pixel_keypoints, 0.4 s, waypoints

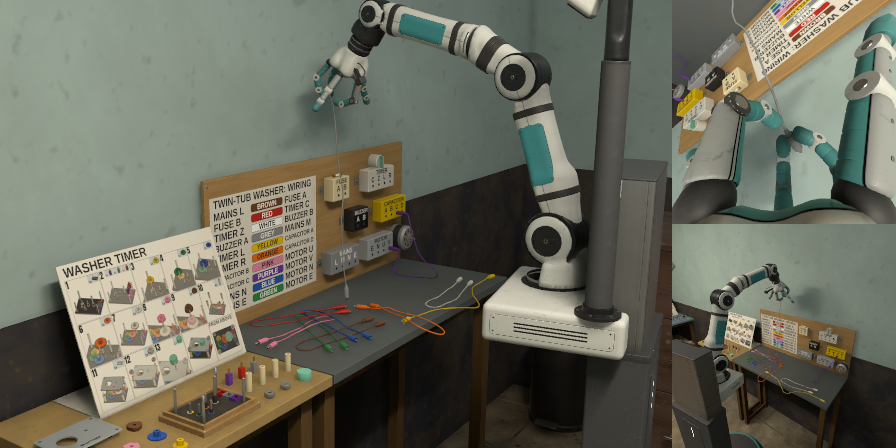R -15 -316 2128, -45 74 50, -68 -65 34, 19, tips 0 -17 133, 109 -35 133, 11 14 133, -11 14 133, -113 -37 130. Base. Camera 721, 0 -97 -22

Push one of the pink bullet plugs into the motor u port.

R517255500498318501492310499t500501500i503499497m486500494r515497491l500500500 B500500500
